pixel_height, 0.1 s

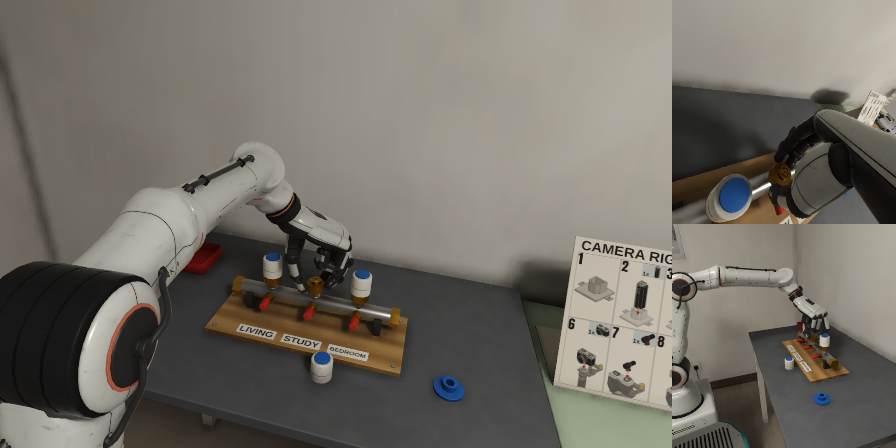R -6 495 733, 1 100 0, 88 -1 47, 33, tips 19 39 177, 34 94 178, 8 93 178, -14 61 79, -31 59 72. Base. Camera 595, 3 44 90, 100 -8 0

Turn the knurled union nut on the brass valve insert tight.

R315280102500462500504t500499499i500502500m500503499r500500500l501499501 B500500500
